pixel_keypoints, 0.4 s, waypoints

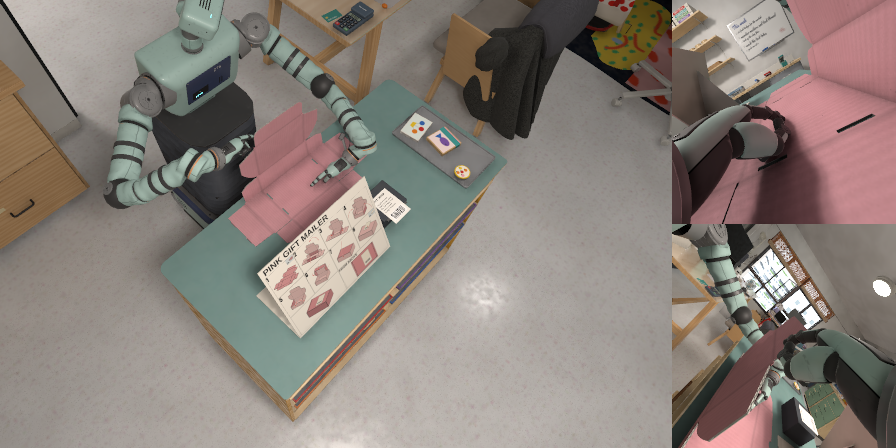R -270 -213 1434, 35 15 93, 65 -75 -12, 0, tips 28 66 79, 25 95 101, 4 34 54. L -47 -156 1691, -51 47 72, 51 -51 69, 0, tips 28 -66 79, 25 -93 102, 5 -34 53. Base. Camera 2239, 5 -46 -89

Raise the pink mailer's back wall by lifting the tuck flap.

R415417489433438489438430489t500500500i499499500m500500500 L503407503487433503484437503t500501500i496509503m499500503 B500500500
